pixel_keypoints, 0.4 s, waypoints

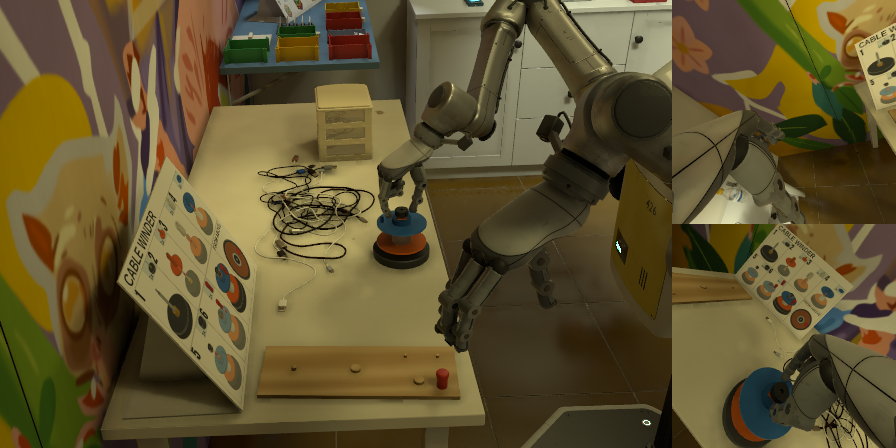R 133 -30 1487, 4 86 50, -96 17 -23, 23, tips 14 23 134, 16 77 135, 7 48 74, -11 44 65. L 171 91 766, 3 86 51, 90 -24 36, 104, tips 9 10 133, 25 -112 135, 6 -113 135, -11 -113 131. Base. Camera 838, -3 -86 -50

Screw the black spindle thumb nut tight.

R565400498572474501557482496t500501500i500500500m500500505r501499505 L669480500705603500610652500 B500500500
